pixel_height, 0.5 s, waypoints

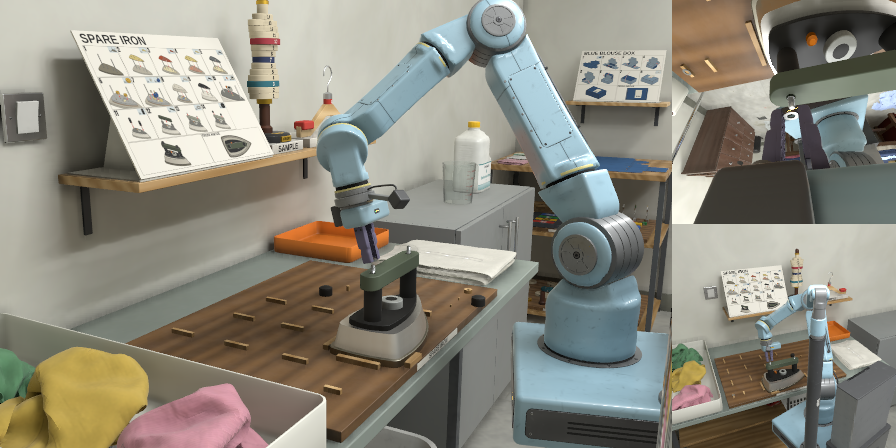R 55 314 1160, 23 96 -14, 48 1 88, 15. Base. Camera 513, 0 22 98, 100 0 0

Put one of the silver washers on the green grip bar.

R368261186500500500495
